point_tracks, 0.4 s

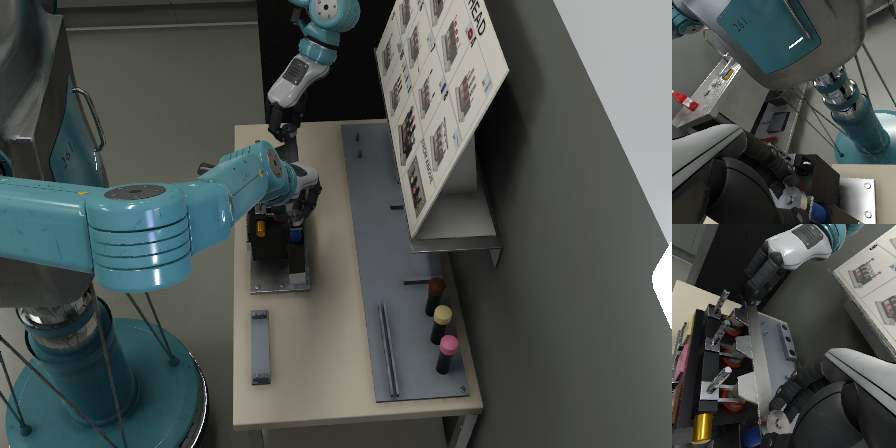R -67 -14 1178, -3 64 77, 59 -61 53, 18, tips 14 30 124, 24 63 125, 6 63 125. L -83 -172 1308, -1 64 76, 65 -58 50, 18, tips 16 -29 125, 24 -62 126, 7 -64 125. Base. Camera 1075, 2 -64 -77
0: (292.0, 161.1, 1.086)
1: (285.8, 221.4, 1.168)
2: (300.6, 206.8, 1.188)
3: (0.014, 0.030, 0.124)
4: (0.024, 0.063, 0.125)
5: (0.006, 0.063, 0.125)
10: (285.4, 72.1, 1.216)
11: (295.3, 120.7, 1.317)
12: (280.7, 131.8, 1.298)
13: (0.016, -0.029, 0.125)
14: (0.024, -0.062, 0.126)
15: (0.007, -0.064, 0.125)
base: (0.000, 0.000, 0.000)

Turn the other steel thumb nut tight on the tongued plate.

0: (292.1, 160.6, 1.085)
1: (286.8, 215.1, 1.174)
2: (300.9, 211.7, 1.180)
3: (0.017, 0.052, 0.116)
4: (0.022, 0.055, 0.122)
5: (0.006, 0.053, 0.121)
10: (285.5, 72.8, 1.215)
11: (294.8, 125.5, 1.309)
12: (281.8, 127.7, 1.305)
13: (0.017, -0.052, 0.117)
14: (0.021, -0.049, 0.121)
15: (0.006, -0.054, 0.121)
